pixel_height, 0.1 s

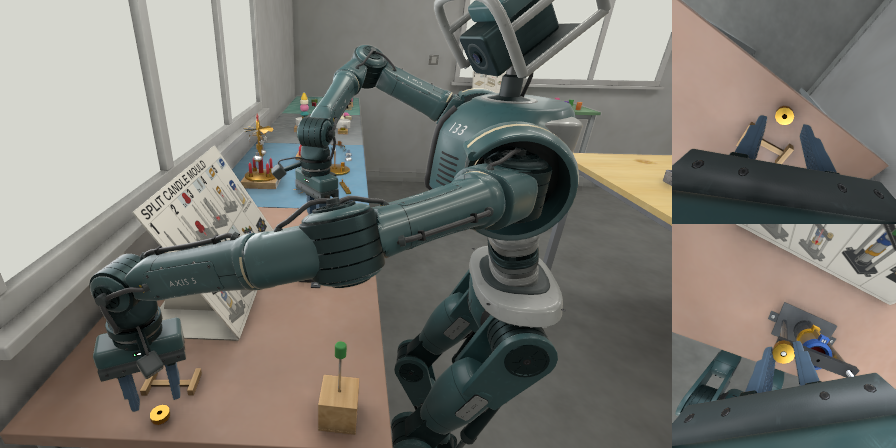R -38 399 827, 2 100 -1, -56 1 83, 27. L -272 510 430, 1 100 0, -93 1 -38, 48. Base. Camera 558, 1 44 90, 100 -2 0

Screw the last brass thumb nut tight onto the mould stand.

R315222158500559501494 L154395047500500500500 B500500500
